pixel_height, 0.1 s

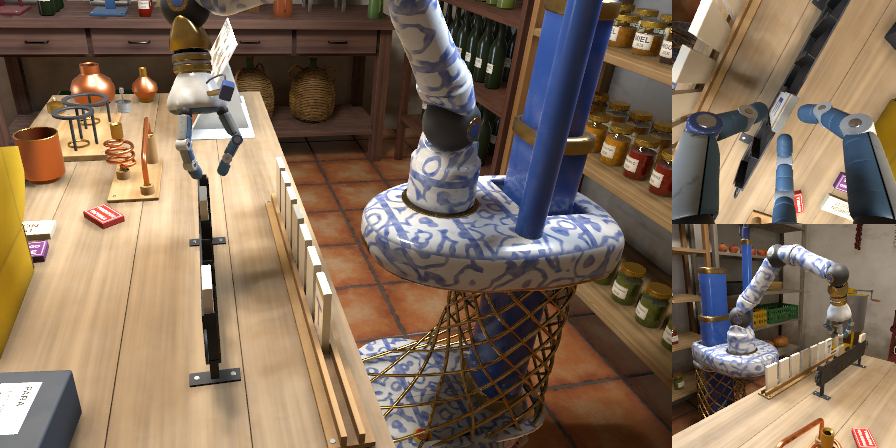R -195 367 831, 12 94 -33, -97 4 -24, 34, tips 0 -27 146, 20 13 146, -20 13 146. Base. Camera 577, 2 48 88, 100 -5 0

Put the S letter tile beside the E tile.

R228159222501501501503t500500500i503501500m497501500 B500500500
